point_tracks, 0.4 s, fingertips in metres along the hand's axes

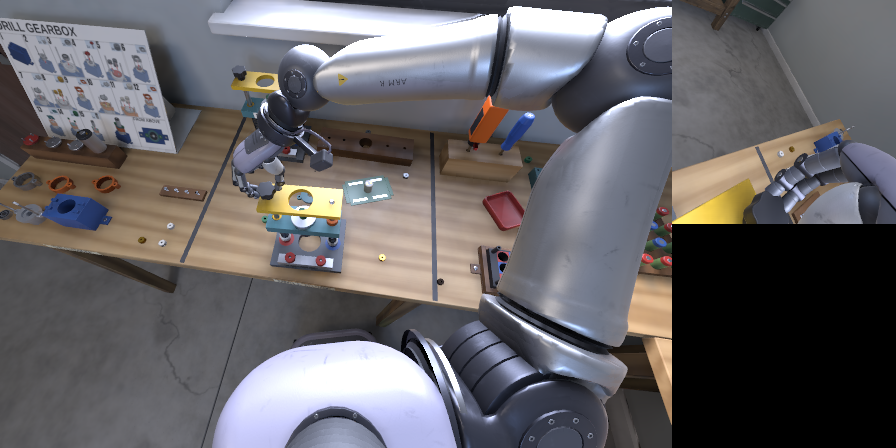R -124 -63 460, 1 46 89, -97 21 -9, 26, tips 13 18 104, 20 57 106, 5 57 105, -8 36 47. Base. Head -6 63. Camera 614, 0 -45 -89
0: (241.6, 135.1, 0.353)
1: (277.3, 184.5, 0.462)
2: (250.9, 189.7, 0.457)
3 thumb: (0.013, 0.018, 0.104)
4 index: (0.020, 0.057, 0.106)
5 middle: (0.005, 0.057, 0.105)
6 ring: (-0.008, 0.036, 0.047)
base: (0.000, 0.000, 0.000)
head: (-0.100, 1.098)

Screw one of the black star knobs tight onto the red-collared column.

0: (241.9, 134.8, 0.354)
1: (278.3, 184.2, 0.463)
2: (249.9, 189.5, 0.458)
3 thumb: (0.013, 0.016, 0.104)
4 index: (0.020, 0.059, 0.106)
5 middle: (0.005, 0.060, 0.105)
head: (-0.099, 1.096)
